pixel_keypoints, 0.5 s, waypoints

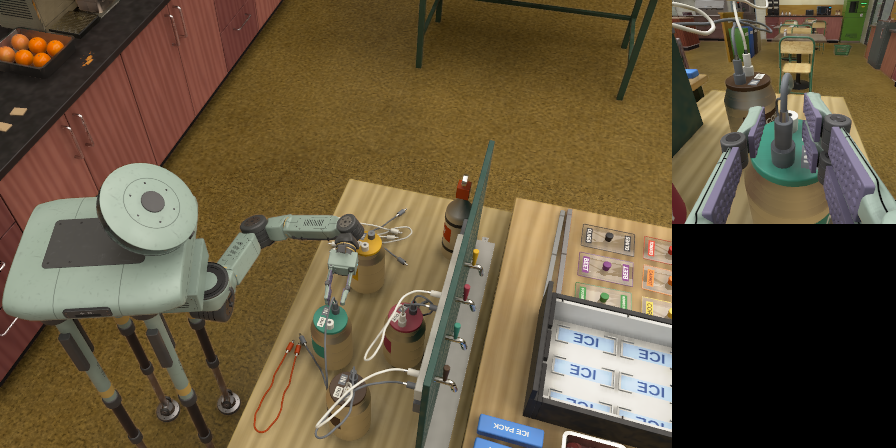R -1 214 1910, -19 82 -54, -98 -12 17, 34. Base. Camera 1822, -4 -67 -75

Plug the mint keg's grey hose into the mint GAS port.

R508524509512580516492577517 B500500500
